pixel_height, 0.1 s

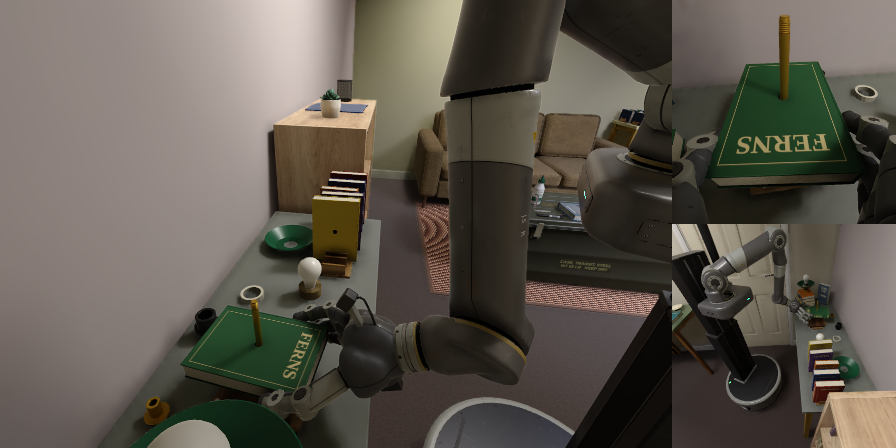R -55 416 337, -84 47 25, 31 4 95, 120, tips 0 -72 176, 30 69 178, 0 71 178, -30 100 175. Base. Camera 510, 1 46 89, 100 -2 0

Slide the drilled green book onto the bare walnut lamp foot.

R295377057501500499485t500532501i500473500m500469500r500500500 B500500500
